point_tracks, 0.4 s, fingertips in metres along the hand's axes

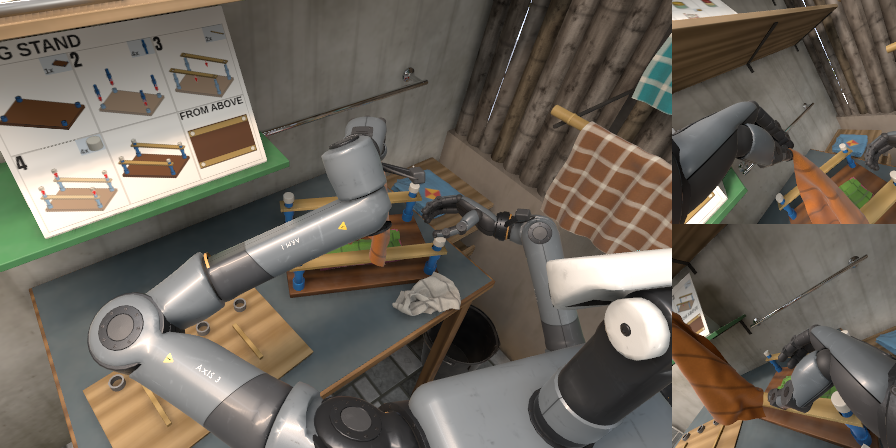R 220 -4 1002, -94 35 3, -26 -76 59, 45, tips 17 16 123, 26 77 125, 6 77 125, -15 77 121. L 72 -121 810, 13 29 95, -6 96 -29, 0, tips 16 -42 124, 24 -56 126, 6 -49 125, -13 -48 121. Base. Camera 1730, 7 -70 -71
0: (482.5, 202.7, 0.998)
1: (438.1, 232.3, 0.983)
2: (426.8, 210.6, 1.021)
3 thumb: (0.017, 0.016, 0.123)
4 index: (0.026, 0.077, 0.125)
5 middle: (0.006, 0.077, 0.125)
6 ring: (-0.015, 0.077, 0.121)
10: (370.6, 123.7, 0.697)
11: (373.9, 161.9, 0.808)
12: (374.4, 151.9, 0.813)
13 thumb: (0.016, -0.042, 0.124)
14 index: (0.024, -0.056, 0.126)
15 middle: (0.006, -0.049, 0.125)
16 ring: (-0.013, -0.048, 0.121)
base: (0.000, 0.000, 0.000)

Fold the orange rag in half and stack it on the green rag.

0: (477.4, 200.3, 0.998)
1: (434.3, 230.4, 0.977)
2: (422.0, 209.0, 1.015)
4 index: (0.026, 0.078, 0.125)
6 ring: (-0.016, 0.077, 0.121)
10: (362.9, 122.1, 0.700)
11: (373.2, 162.8, 0.806)
12: (375.7, 153.1, 0.812)
13 thumb: (0.021, -0.074, 0.109)
14 index: (0.023, -0.034, 0.117)
15 middle: (0.006, -0.038, 0.120)
